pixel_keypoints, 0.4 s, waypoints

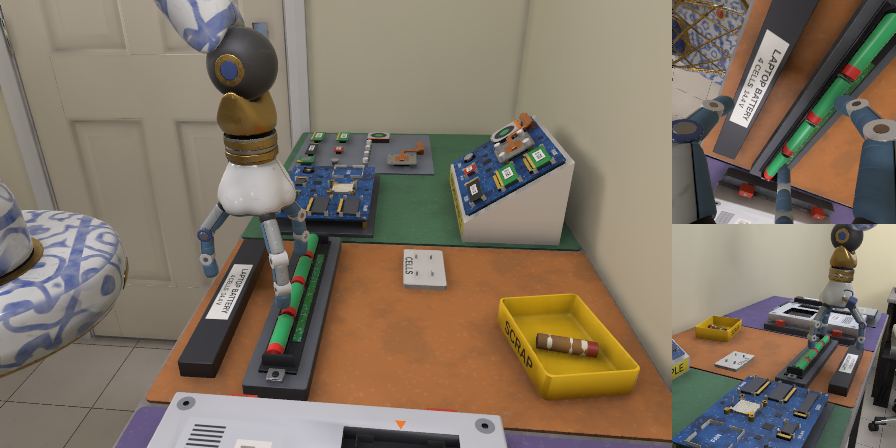R -90 57 659, 3 90 44, 99 2 -11, 123, tips 0 -69 147, 60 35 147, -60 35 146. Camera 411, -2 -89 -45

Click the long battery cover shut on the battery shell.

R398428524361554522458560523t500506500i494496500m508496500
